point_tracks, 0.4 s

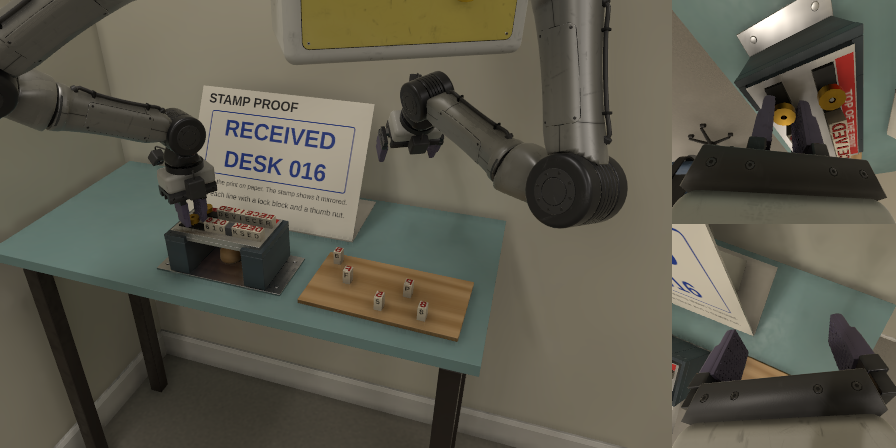R 142 -152 1146, -10 41 91, 98 -10 16, 94. L -280 -17 1102, 0 86 51, 81 -31 51, 23. Base. Camera 1422, 0 -86 -52
0: (419.1, 113.4, 1.038)
1: (377.7, 150.2, 1.137)
2: (431.8, 145.9, 1.155)
10: (182.7, 158.0, 1.040)
11: (201.6, 211.2, 1.112)
12: (181.1, 217.8, 1.091)
base: (0.000, 0.000, 0.000)

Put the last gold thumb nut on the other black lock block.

0: (419.1, 113.4, 1.038)
1: (377.6, 150.2, 1.137)
2: (431.7, 145.9, 1.155)
10: (182.9, 158.1, 1.040)
11: (199.6, 215.6, 1.098)
12: (183.6, 213.4, 1.105)
